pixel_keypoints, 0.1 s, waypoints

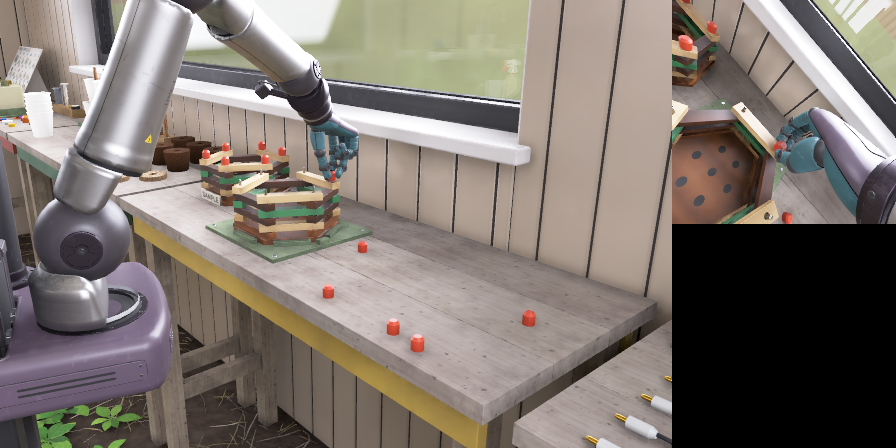R -13 -103 1240, 2 93 36, 54 -31 78, 9, tips 15 40 124, 23 66 126, 4 62 125, -10 40 66, -22 39 60. Base. Camera 422, -1 -95 -32

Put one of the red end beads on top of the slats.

R491332500490423503495420497t500504499i500497500m500499500r500501500l500500500 B499500500
